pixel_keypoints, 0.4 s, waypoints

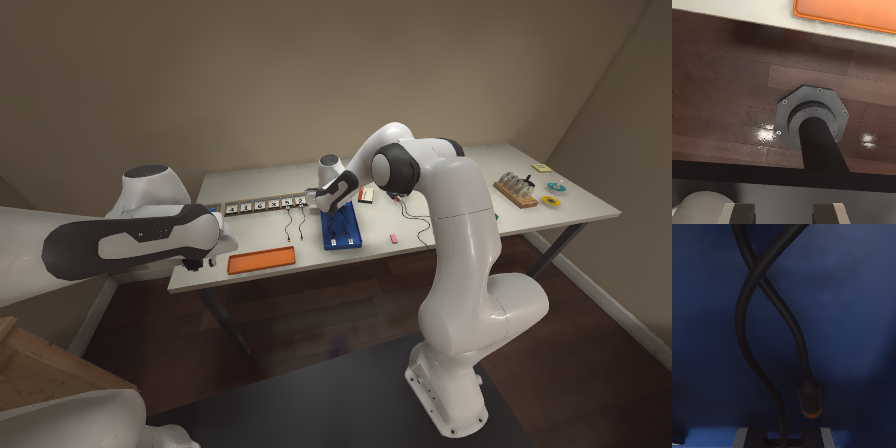R -33 -87 1120, -3 51 86, -99 7 -8, 17. L -350 106 643, 0 73 68, 93 -24 26, 30. Camera 720, 0 -73 -68

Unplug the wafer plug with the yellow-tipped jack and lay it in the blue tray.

R492445500497470500487471500 L348511500
